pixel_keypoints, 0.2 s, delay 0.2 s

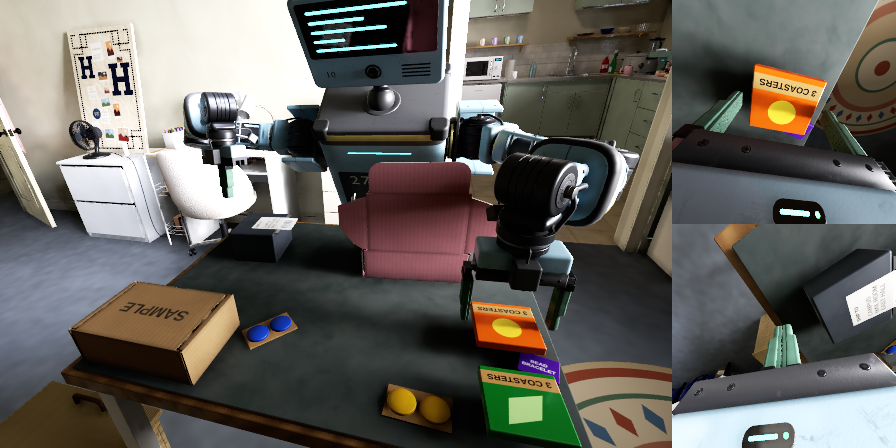R -279 -80 864, 1 95 30, 85 15 -50, 0. L 259 138 507, 6 90 43, 97 5 -24, 110. Base. Camera 419, -6 -90 -43

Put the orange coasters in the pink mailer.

R387381500388452502395453498 L681547515715655513623639514 B500500500
